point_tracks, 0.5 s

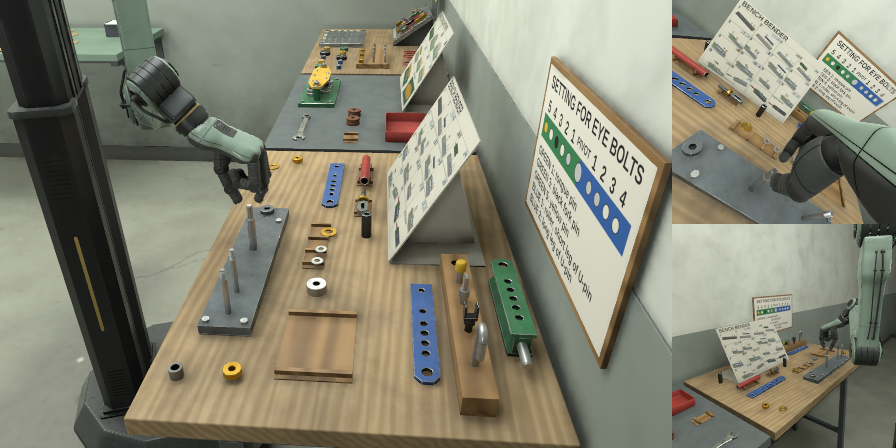R -170 -56 1055, 7 86 50, 99 -2 -11, 10, tips 20 35 149, 21 77 150, 8 52 90, -13 48 79. Base. Camera 626, -1 -86 -50
0: (236.3, 135.1, 0.995)
1: (238.9, 194.1, 1.057)
2: (254.3, 193.7, 1.053)
3: (0.020, 0.035, 0.149)
4: (0.021, 0.077, 0.150)
5: (0.008, 0.052, 0.090)
6: (-0.013, 0.048, 0.079)
base: (0.000, 0.000, 0.000)

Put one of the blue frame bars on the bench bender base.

0: (236.2, 133.6, 0.993)
1: (234.6, 192.8, 1.056)
2: (258.3, 192.2, 1.051)
3: (0.019, 0.019, 0.151)
4: (0.019, 0.096, 0.152)
5: (0.007, 0.052, 0.089)
6: (-0.013, 0.048, 0.080)
